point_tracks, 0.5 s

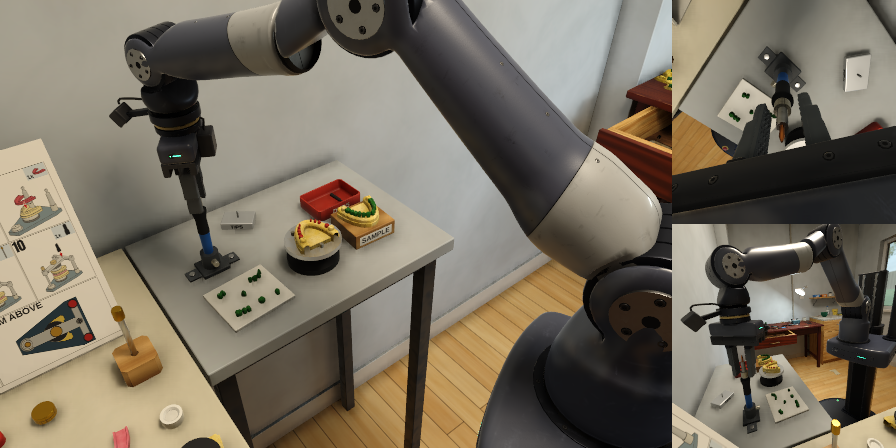R -214 -40 825, 5 79 61, -10 -60 79, 31. Base. Camera 599, -5 -80 -60
0: (177.9, 126.6, 0.753)
1: (193.7, 206.6, 0.805)
2: (197.4, 187.9, 0.846)
base: (0.000, 0.000, 0.000)

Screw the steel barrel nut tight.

0: (176.0, 120.9, 0.746)
1: (191.5, 204.6, 0.793)
2: (196.3, 180.8, 0.845)
